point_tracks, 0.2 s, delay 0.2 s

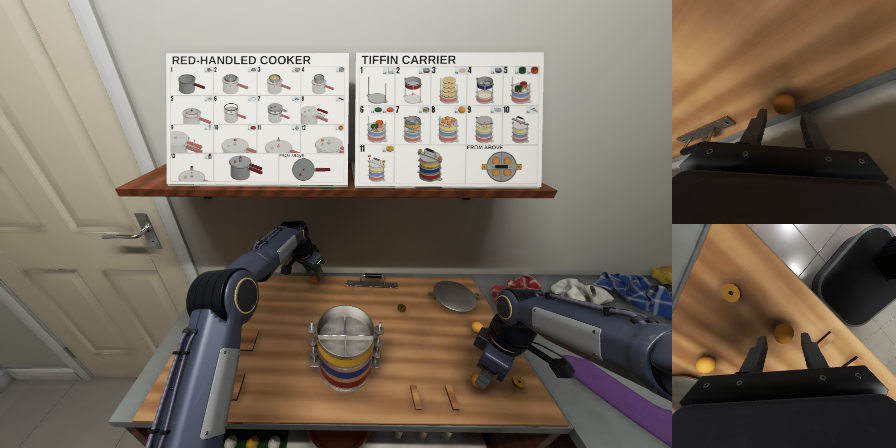R 346 346 558, 0 86 51, -70 36 -61, 47. L -77 173 868, 21 66 72, -80 -31 52, 47. Base. Head 0 31. Camera 653, 0 -86 -51
0: (503.4, 340.9, 0.496)
1: (489.2, 361.9, 0.578)
2: (479.8, 383.5, 0.537)
10: (303.5, 251.9, 0.782)
11: (306.7, 267.3, 0.885)
12: (320.7, 275.1, 0.850)
base: (0.000, 0.000, 0.000)
head: (0.001, 0.537)

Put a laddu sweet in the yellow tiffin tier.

0: (503.2, 340.8, 0.496)
1: (489.0, 361.8, 0.578)
2: (479.6, 383.4, 0.537)
10: (303.9, 257.8, 0.795)
11: (307.0, 272.4, 0.899)
12: (320.8, 280.3, 0.864)
head: (-0.002, 0.540)
